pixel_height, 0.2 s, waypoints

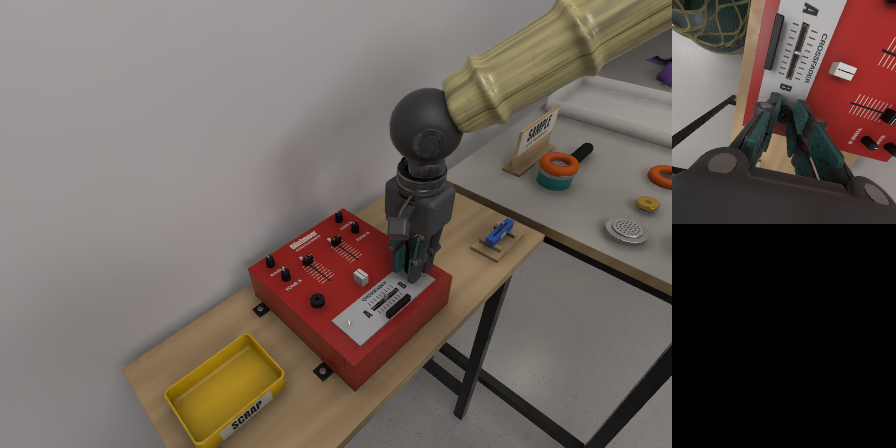R 93 468 444, 0 100 1, -69 -1 72, 19. Camera 564, -4 65 76, 100 6 0

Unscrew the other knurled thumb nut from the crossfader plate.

R412260096500494500490
